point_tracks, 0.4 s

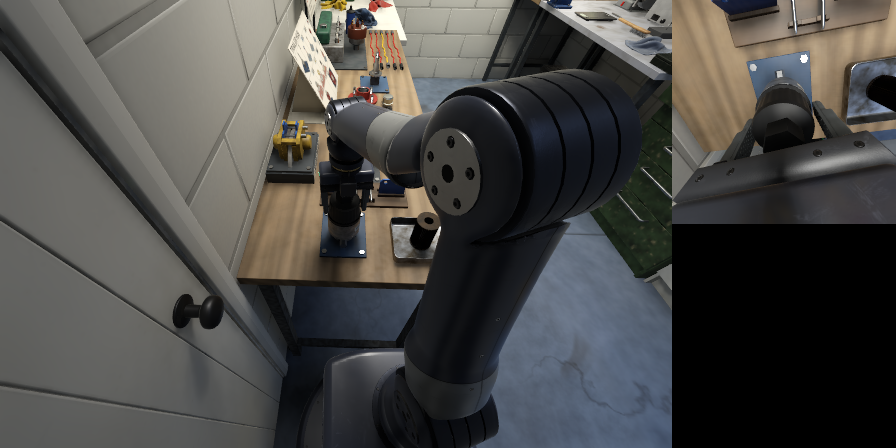R 21 -43 650, 0 63 78, 99 -8 6, 80. Base. Camera 597, 0 -62 -78
0: (345.3, 165.5, 0.556)
1: (322.9, 206.8, 0.647)
2: (364.4, 203.7, 0.653)
base: (0.000, 0.000, 0.000)

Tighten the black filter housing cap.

0: (345.5, 165.5, 0.557)
1: (331.4, 205.4, 0.650)
2: (356.5, 205.1, 0.650)
